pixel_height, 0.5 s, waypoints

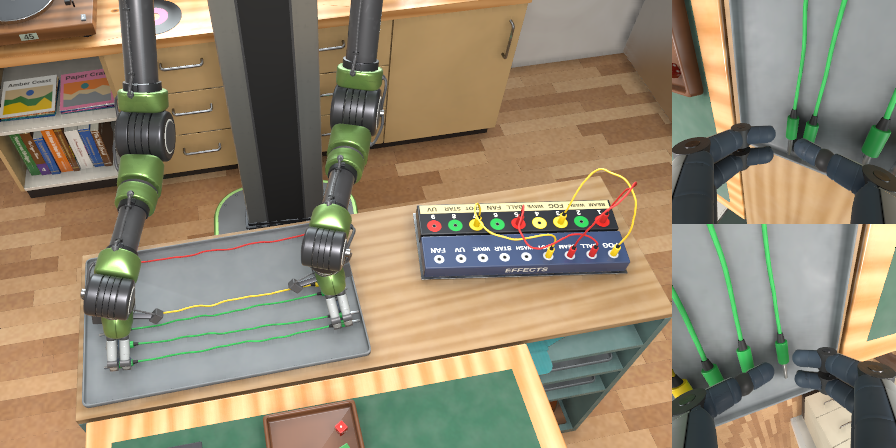R -434 1238 570, -11 94 -33, 20 -30 -93, 18, tips 0 -18 129, 12 17 130, -12 17 130. L 6 1231 655, 19 91 -36, -17 39 91, 18, tips 0 18 129, 12 -17 130, -12 -17 130. Base. Camera 1269, 0 81 59, 100 0 0

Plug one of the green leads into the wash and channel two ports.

R128364006526499506500t500500501i500500500m500500500 L337326019511498502499t500500500i500500500m500500500 B500500500
